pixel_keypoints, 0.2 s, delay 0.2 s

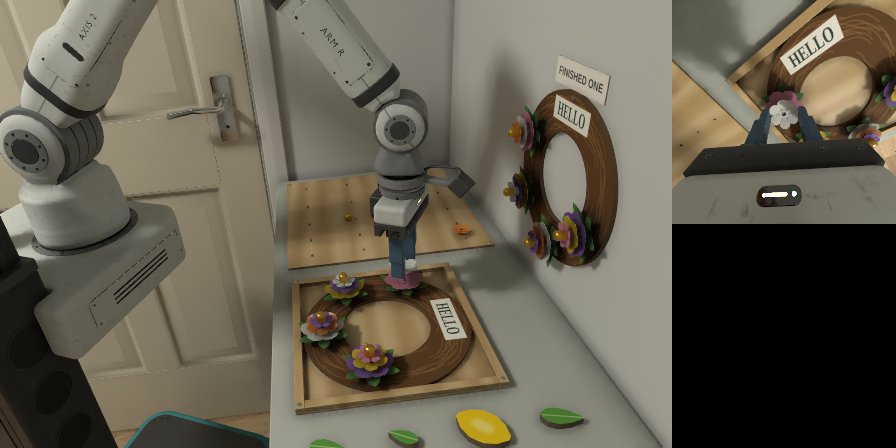R 104 57 774, 8 87 49, -42 48 -77, 39. Base. Camera 499, -8 -87 -50

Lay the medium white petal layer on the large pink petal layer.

R565466513572554509561583514 B500500500
